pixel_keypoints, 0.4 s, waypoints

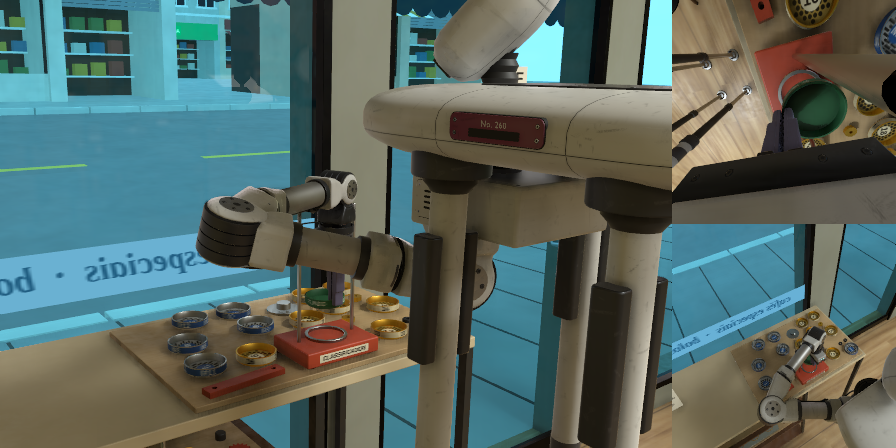R -1 148 1422, -1 98 21, -58 -18 79, 3. Base. Camera 583, 1 -98 -21

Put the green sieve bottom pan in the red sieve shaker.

R499553505501640507496637504 B500500500
